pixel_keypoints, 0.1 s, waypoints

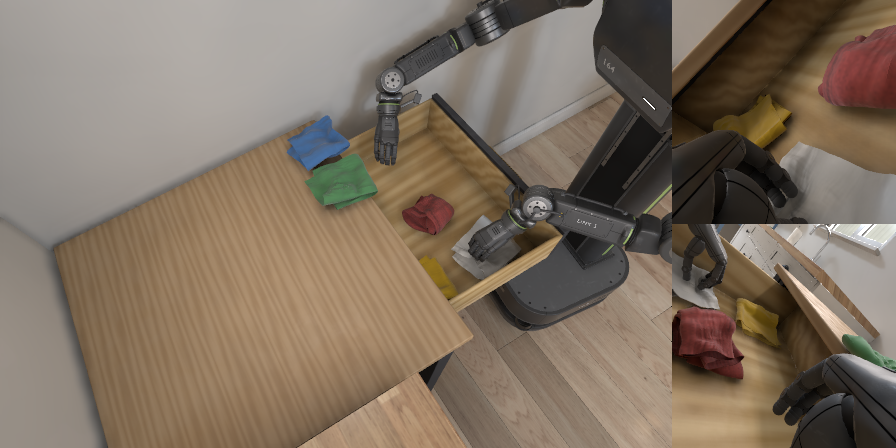R 155 -188 1284, 6 68 73, -11 73 -67, 29, tips 13 19 105, 18 60 106, 3 60 105, -10 61 102, -23 62 92. L 376 62 1199, 4 50 86, 93 -34 15, 17, tips 12 -24 105, 17 -53 105, 3 -54 105, -11 -54 102, -23 -56 92. Base. Camera 1802, -9 -48 -87

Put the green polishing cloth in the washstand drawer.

R555351481555393487549413486t500495500i500504500m500504500r500504500l500504500 L659491473652523476637531475t500502500i500498500m500498500r500498500l500497500 B500500500
